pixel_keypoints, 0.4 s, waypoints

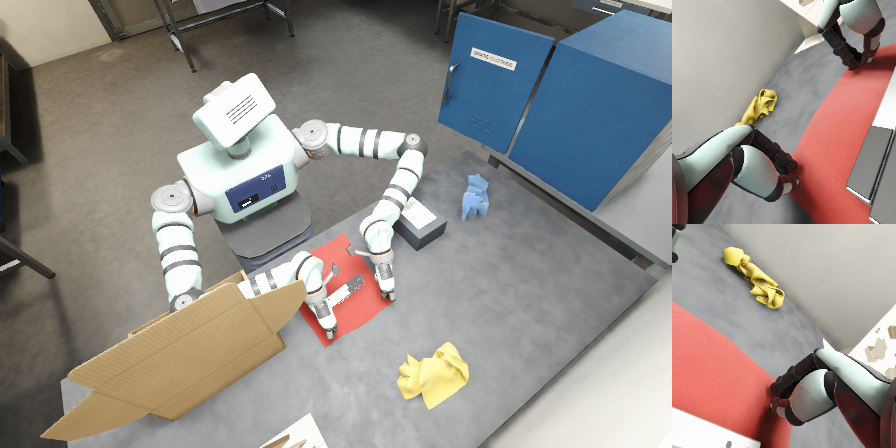R -14 288 923, 9 63 77, 36 70 -61, 5, tips 11 30 103, 20 48 107, 2 48 106. L 139 204 972, 8 63 77, -29 -72 63, 6, tips 12 -29 103, 19 -46 107, 2 -49 106. Base. Camera 925, -7 -60 -79

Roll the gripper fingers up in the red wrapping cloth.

R488625501490642508496665494t501486502i498514499m501514500 L547571502543592509548613495t501513501i499484499m501487500 B500500500
